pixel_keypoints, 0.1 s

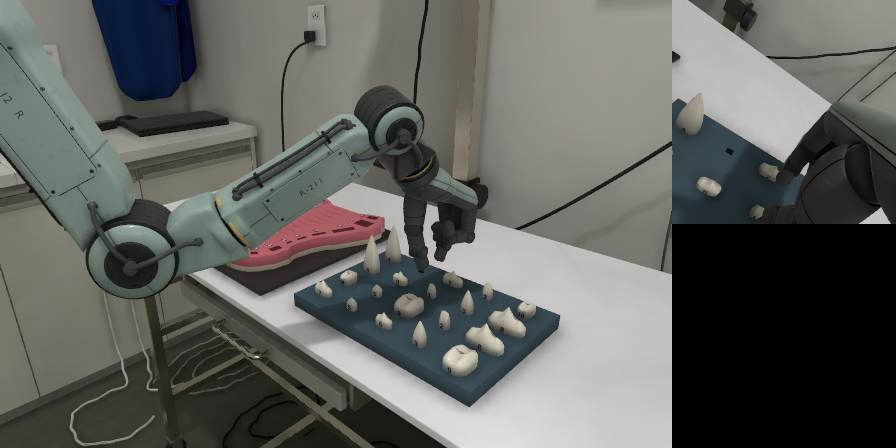R 151 49 801, 1 92 38, 78 -25 58, 11, tips 19 35 148, 21 77 150, 8 52 89, -13 49 79. Camera 1209, -3 -93 -38

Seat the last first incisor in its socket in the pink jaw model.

R601450506589563504604553507t500499500i500500500m500500500r500500499
